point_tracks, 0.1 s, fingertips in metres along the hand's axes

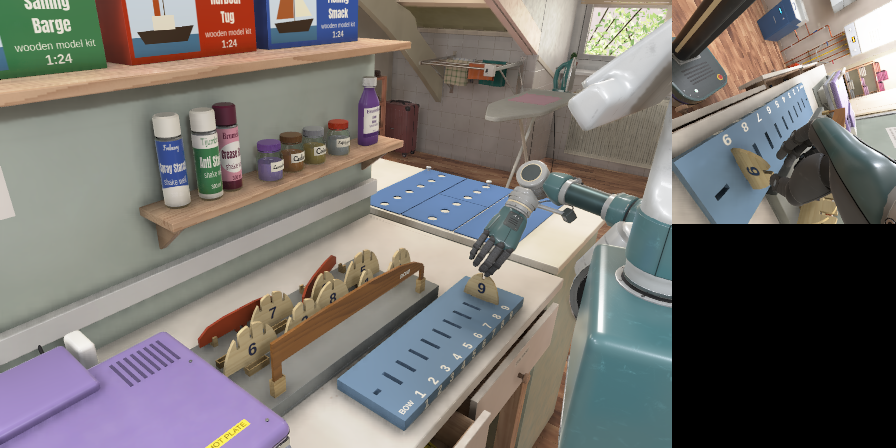R 350 97 1141, -37 76 53, -41 38 -83, 19, tips 16 30 124, 20 66 126, 4 63 125, -13 61 122, -29 67 109. Base. Camera 686, 0 -91 -42
0: (517.1, 225.7, 1.077)
1: (488.8, 261.7, 1.157)
2: (486.2, 269.3, 1.125)
3 thumb: (0.016, 0.030, 0.124)
4 index: (0.020, 0.066, 0.126)
5 middle: (0.004, 0.063, 0.125)
6 ring: (-0.013, 0.061, 0.122)
7 little: (-0.029, 0.067, 0.109)
base: (0.000, 0.000, 0.000)

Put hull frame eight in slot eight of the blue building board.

0: (520.1, 205.6, 1.057)
1: (491.3, 243.1, 1.139)
2: (488.3, 251.4, 1.102)
3 thumb: (0.015, 0.027, 0.124)
4 index: (0.021, 0.067, 0.125)
5 middle: (0.004, 0.066, 0.125)
6 ring: (-0.013, 0.067, 0.122)
7 little: (-0.028, 0.069, 0.109)
